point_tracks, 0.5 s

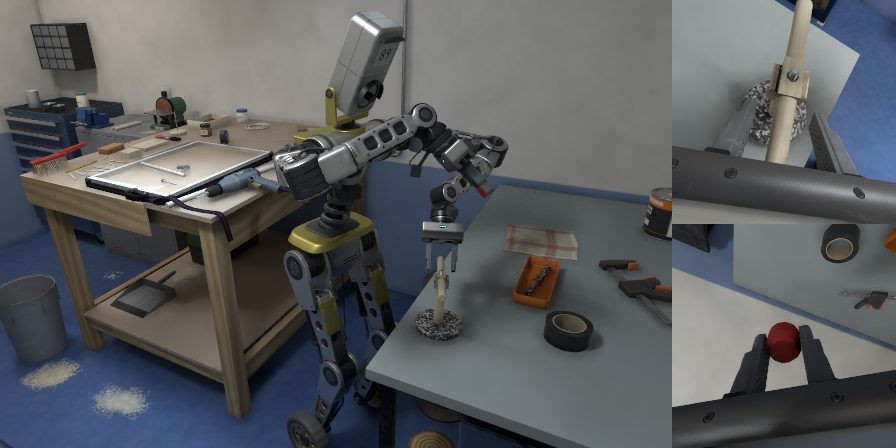R 331 -81 1097, 69 72 1, 3 -3 100, 31. L 287 117 1342, -10 95 -28, -99 -5 15, 54. Base. Camera 845, -3 -91 -42
0: (446.1, 148.1, 1.096)
1: (486.4, 186.4, 1.072)
2: (480.1, 187.3, 1.123)
10: (441.6, 223.7, 1.375)
11: (426.3, 264.8, 1.347)
12: (454.1, 266.6, 1.336)
base: (0.000, 0.000, 0.000)

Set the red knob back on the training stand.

0: (444.7, 159.7, 1.124)
1: (474.3, 203.0, 1.127)
2: (471.5, 202.4, 1.147)
10: (443.5, 209.0, 1.387)
11: (427.4, 248.8, 1.358)
12: (454.9, 251.0, 1.344)
